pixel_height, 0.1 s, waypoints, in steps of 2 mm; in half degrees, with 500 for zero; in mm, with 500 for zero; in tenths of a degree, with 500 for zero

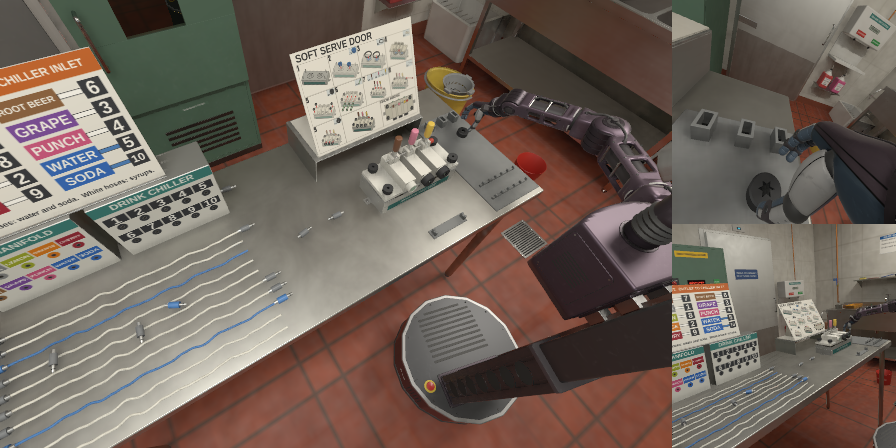R 523 823 949, -26 97 -2, -10 0 99, 54, tips 13 6 104, 20 73 105, 6 73 106, -8 34 55, -18 33 50. Base. Camera 1703, 3 86 52, 100 -4 0

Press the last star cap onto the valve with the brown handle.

R465125434500500500499t500500500i500500500m500500500l500500500 B501500500
